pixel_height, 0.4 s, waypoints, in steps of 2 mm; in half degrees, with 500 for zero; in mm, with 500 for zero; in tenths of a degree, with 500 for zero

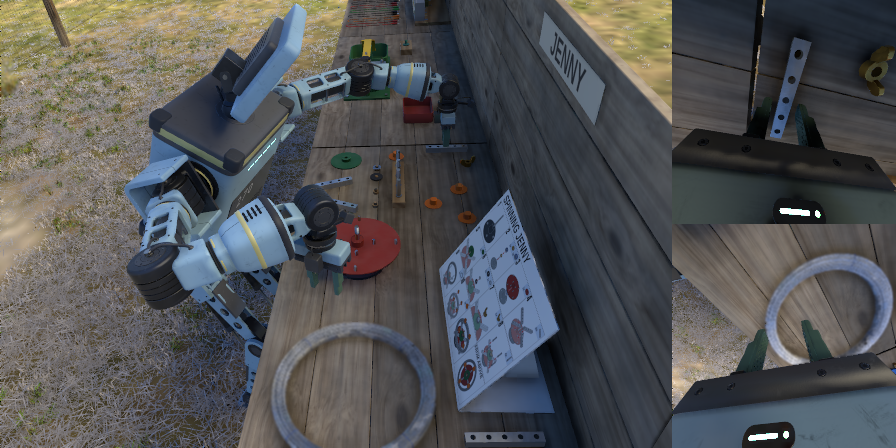R -85 766 757, 0 100 0, 89 0 -46, 48. L 326 918 1608, 0 100 0, -8 0 -100, 34. Base. Camera 1811, -5 62 78, 100 8 0

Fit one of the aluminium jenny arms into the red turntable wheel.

R326284522 L445141443 B500500500
